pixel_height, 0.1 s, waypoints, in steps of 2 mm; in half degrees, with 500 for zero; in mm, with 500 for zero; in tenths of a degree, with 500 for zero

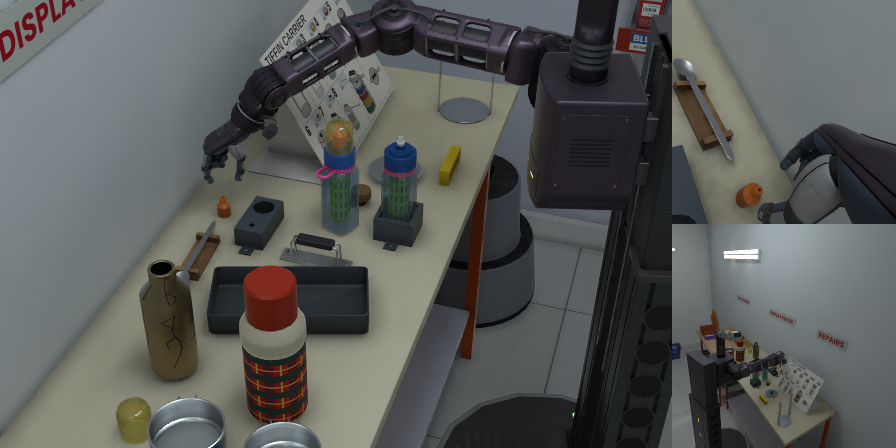R -225 1091 1615, 0 100 0, -99 0 -14, 24, tips 13 14 105, 13 66 106, 5 36 62, -8 34 56, -18 33 50. Base. Camera 2030, -1 60 80, 100 1 0

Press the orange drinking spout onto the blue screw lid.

R221182462500499501501t500500500m500500500r500500500l500500500 B500500500
